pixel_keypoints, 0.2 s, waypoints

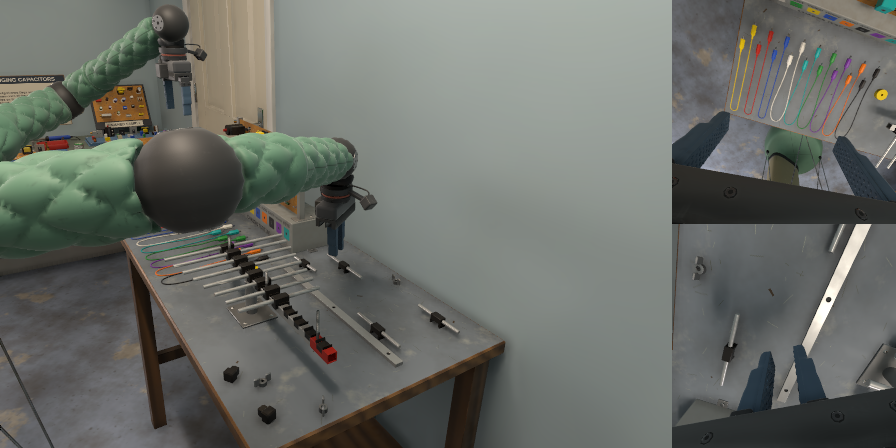R 0 53 1088, 0 90 43, -41 40 -82, 21. L -423 -313 1294, -3 92 38, 61 32 -72, 110. Camera 577, 3 -93 -38

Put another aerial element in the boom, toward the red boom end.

R506463556511528548500538553 L338255500352330500334320500
